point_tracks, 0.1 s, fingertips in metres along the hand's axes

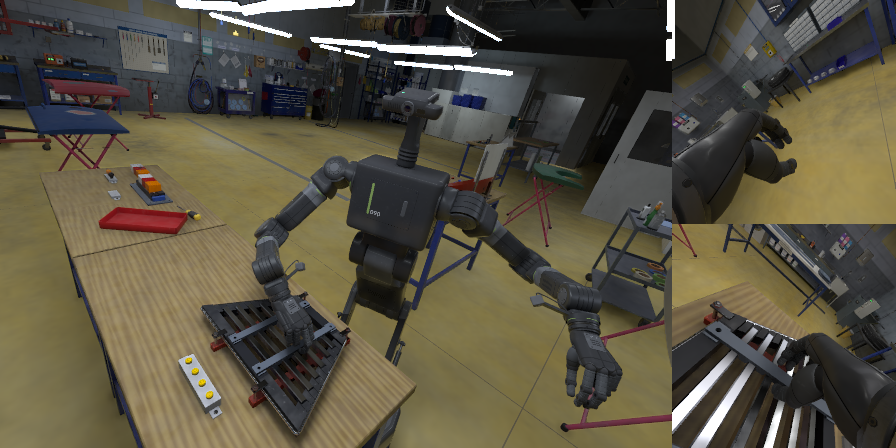R -104 326 865, -5 93 37, 75 28 -60, 30, tips 14 26 125, 23 71 126, 4 71 125, -10 40 66, -22 39 59. L 526 375 682, -22 97 6, 13 -3 99, 23, tips 16 -28 125, 24 -65 126, 6 -65 125, -10 -40 66, -22 -39 60. Base. Camera 1587, 15 -89 -43
0: (297.6, 304.9, 0.820)
1: (291.4, 336.5, 0.880)
2: (303.6, 345.6, 0.850)
3 thumb: (0.014, 0.026, 0.125)
4 index: (0.023, 0.071, 0.126)
5 middle: (0.004, 0.071, 0.125)
6 ring: (-0.010, 0.040, 0.066)
7 little: (-0.022, 0.039, 0.059)
10: (591.5, 342.6, 0.674)
11: (570.4, 389.3, 0.703)
12: (582.8, 400.6, 0.661)
13 thumb: (0.016, -0.028, 0.125)
14 index: (0.024, -0.065, 0.126)
15 middle: (0.006, -0.065, 0.125)
16 ring: (-0.010, -0.040, 0.066)
17 little: (-0.022, -0.039, 0.060)
base: (0.000, 0.000, 0.000)

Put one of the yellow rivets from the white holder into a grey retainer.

0: (297.6, 304.7, 0.820)
1: (291.5, 336.4, 0.879)
2: (303.5, 345.3, 0.850)
3 thumb: (0.015, 0.025, 0.124)
4 index: (0.023, 0.069, 0.126)
5 middle: (0.006, 0.068, 0.125)
7 little: (-0.021, 0.039, 0.059)
10: (591.6, 342.7, 0.674)
11: (570.4, 389.4, 0.703)
12: (582.8, 400.7, 0.661)
13 thumb: (0.015, -0.027, 0.124)
17 little: (-0.021, -0.039, 0.060)
